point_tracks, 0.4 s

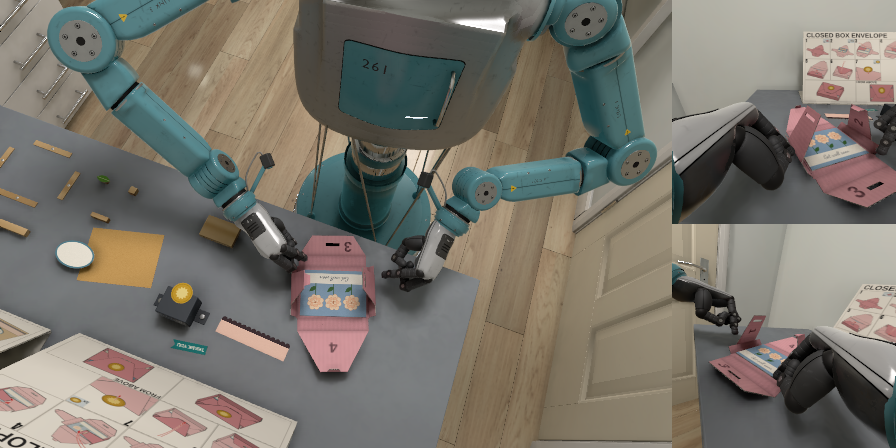R -66 62 933, 57 45 69, 27 69 -67, 0, tips 21 44 80, 17 48 124, 6 44 75. L 97 93 915, -73 37 57, -2 -85 53, 0, tips 21 -44 80, 17 -48 124, 6 -43 75. Base. Camera 1733, 5 -40 -92
0: (257.3, 227.9, 0.851)
1: (299.1, 252.0, 0.940)
2: (301.5, 259.7, 0.927)
3: (0.021, 0.044, 0.080)
4: (0.017, 0.048, 0.124)
5: (0.006, 0.044, 0.075)
10: (442.3, 250.8, 0.847)
11: (386.8, 268.0, 0.921)
12: (387.5, 277.7, 0.910)
13: (0.021, -0.044, 0.080)
14: (0.017, -0.048, 0.124)
15: (0.006, -0.043, 0.075)
base: (0.000, 0.000, 0.000)

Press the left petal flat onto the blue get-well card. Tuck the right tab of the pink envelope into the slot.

0: (262.1, 231.9, 0.874)
1: (302.6, 256.3, 0.961)
2: (305.3, 263.5, 0.947)
3: (0.021, 0.044, 0.081)
4: (0.017, 0.048, 0.125)
10: (434.6, 246.7, 0.886)
11: (379.7, 265.5, 0.952)
12: (380.5, 274.4, 0.940)
13: (0.022, -0.044, 0.080)
15: (0.006, -0.044, 0.075)
